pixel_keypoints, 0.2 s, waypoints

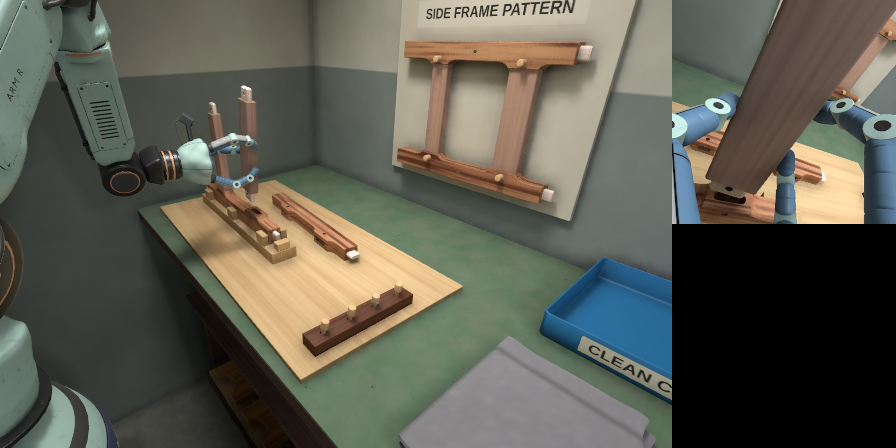R -193 -150 840, 84 -20 51, 54 44 -72, 61, tips 0 -49 146, 29 17 145, -27 18 145. Base. Camera 467, -1 -89 -45

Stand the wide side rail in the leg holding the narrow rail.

R362418503409398499422409512t500532492i492480494m512476492 B500500500
